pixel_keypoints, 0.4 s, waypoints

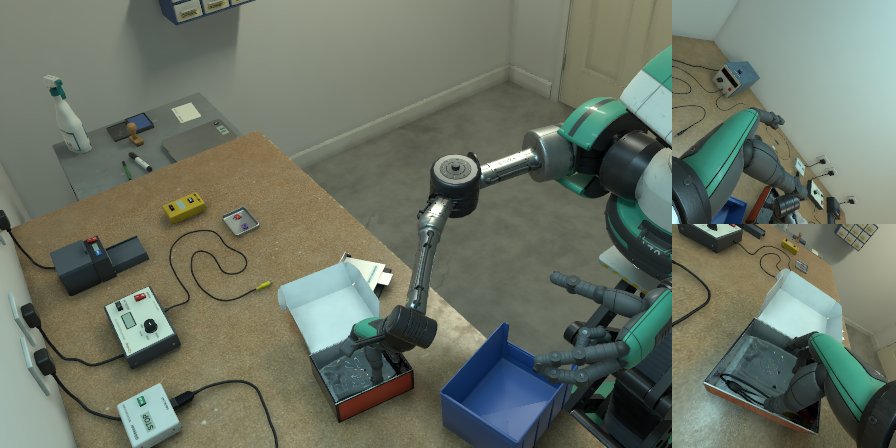R 57 267 1175, -4 81 58, -40 -55 73, 56, tips 16 2 125, 21 102 125, 6 44 74, -10 40 66, -21 39 60. L 259 115 747, -90 -9 42, 33 -79 52, 96, tips 15 12 123, 23 -106 124, 6 -106 125, -10 -40 67, -21 -39 60. Camera 1862, -11 -77 -63

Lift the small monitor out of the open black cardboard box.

R532641506536730508520691504t496502499i500500500m500500500r500500500l500500500 L826667500t500500500i499500500m500500500r500500500l500500500
